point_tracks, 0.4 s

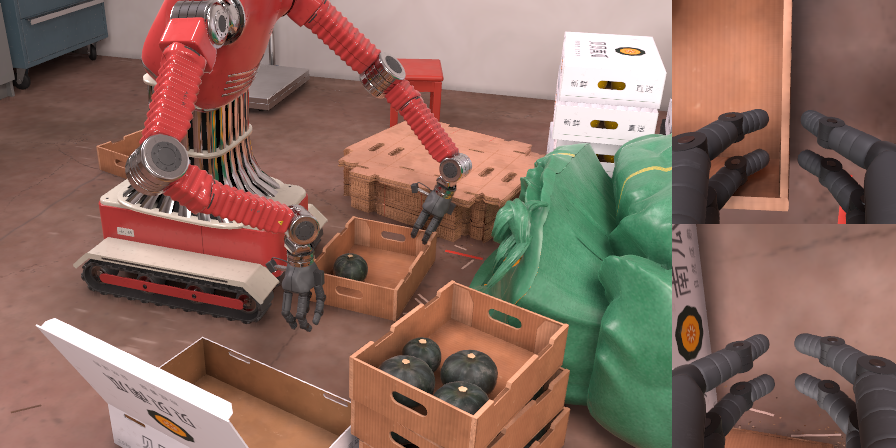R -70 218 1749, 4 92 40, 46 -37 81, 19, tips 18 -19 146, 18 16 146, -18 16 146, -18 -16 146. L 251 31 2270, -34 79 51, 40 -36 84, 24, tips 18 20 146, 18 -20 146, -18 -20 146, -18 20 146. Camera 1132, 0 -89 -45
0: (300.9, 272.4, 1.701)
1: (299.7, 324.1, 1.733)
2: (308.2, 316.0, 1.764)
3: (0.018, -0.019, 0.146)
4: (0.018, 0.016, 0.146)
5: (-0.018, 0.016, 0.146)
6: (-0.018, -0.016, 0.146)
10: (437.7, 200.4, 2.209)
11: (423.4, 230.9, 2.288)
12: (418.8, 236.5, 2.251)
13: (0.018, 0.020, 0.146)
14: (0.018, -0.020, 0.146)
15: (-0.018, -0.020, 0.146)
16: (-0.018, 0.020, 0.146)

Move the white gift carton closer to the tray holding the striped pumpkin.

0: (283.9, 294.4, 1.617)
1: (280.3, 347.4, 1.652)
2: (291.5, 338.1, 1.684)
4: (0.018, 0.019, 0.147)
5: (-0.018, 0.019, 0.146)
6: (-0.018, -0.019, 0.147)
10: (437.8, 200.4, 2.210)
11: (423.4, 230.9, 2.289)
12: (418.7, 236.5, 2.251)
13: (0.018, 0.021, 0.146)
14: (0.018, -0.021, 0.146)
15: (-0.018, -0.021, 0.146)
